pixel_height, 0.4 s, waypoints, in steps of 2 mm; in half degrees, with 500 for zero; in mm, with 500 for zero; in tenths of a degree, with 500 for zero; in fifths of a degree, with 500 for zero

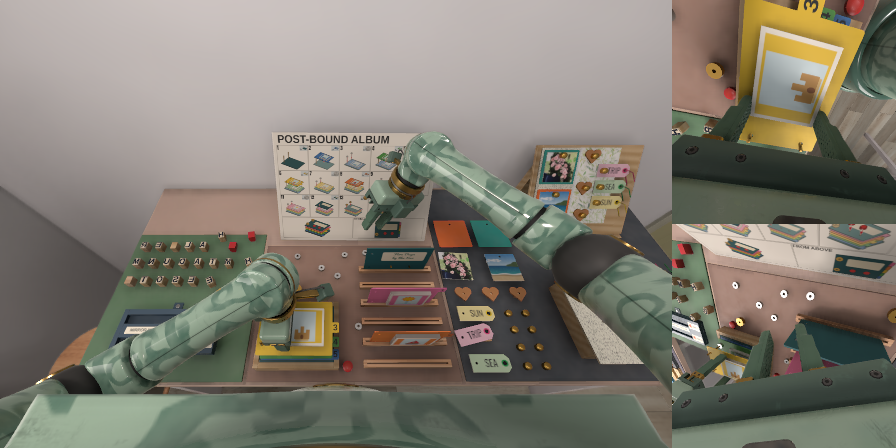R 88 527 379, -37 92 -7, 87 38 32, 29. L -103 590 165, -2 100 0, 0 0 -100, 75. Base. Head 0 54. Camera 1473, 0 81 58, 100 0 0

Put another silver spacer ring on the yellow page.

R369228454517508470500 L285324441500500499485 B500500500 E501500
